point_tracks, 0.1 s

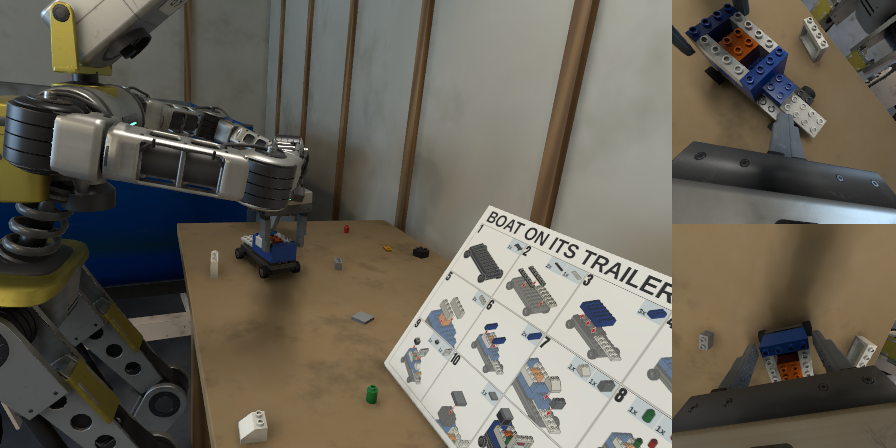R -117 44 1055, -8 96 28, -81 10 -57, 75. L -175 29 1189, -32 89 -32, -91 -18 38, 0. Base. Camera 419, 9 -96 -27
0: (284.7, 189.9, 1.022)
1: (300.6, 240.0, 1.083)
2: (262.9, 245.4, 1.028)
10: (282.1, 192.8, 1.228)
11: (261.9, 233.9, 1.193)
12: (268.7, 235.4, 1.185)
base: (0.000, 0.000, 0.000)

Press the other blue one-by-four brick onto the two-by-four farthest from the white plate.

0: (285.7, 179.3, 1.007)
1: (301.0, 230.7, 1.068)
2: (263.2, 235.6, 1.012)
10: (284.5, 184.6, 1.226)
11: (258.6, 224.9, 1.205)
12: (279.0, 229.4, 1.182)
